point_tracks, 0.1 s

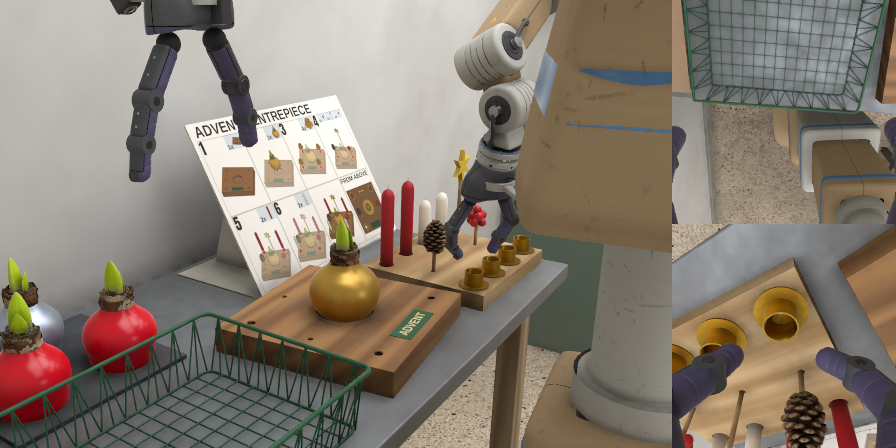R 213 37 1088, -11 85 52, -91 13 -40, 47, tips 0 -35 146, 0 29 146. L -118 -67 611, 0 95 31, 46 -28 84, 126, tips 0 75 146, 0 -74 147. Base. Camera 464, 0 -95 -31
0: (491.0, 178.4, 1.026)
1: (491.5, 244.1, 1.102)
2: (455.3, 250.1, 1.075)
3: (0.000, -0.035, 0.146)
4: (0.000, 0.029, 0.146)
10: (188.9, 0.1, 0.574)
11: (246.1, 131.5, 0.673)
12: (139.5, 162.8, 0.550)
13: (0.000, 0.075, 0.146)
14: (0.000, -0.074, 0.147)
base: (0.000, 0.000, 0.000)

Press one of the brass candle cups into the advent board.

0: (492.0, 180.1, 1.029)
1: (492.1, 245.5, 1.105)
2: (456.3, 251.4, 1.078)
3: (0.000, -0.032, 0.146)
4: (0.000, 0.031, 0.147)
10: (187.7, 0.5, 0.574)
11: (245.1, 131.9, 0.672)
12: (138.3, 163.4, 0.549)
base: (0.000, 0.000, -0.001)
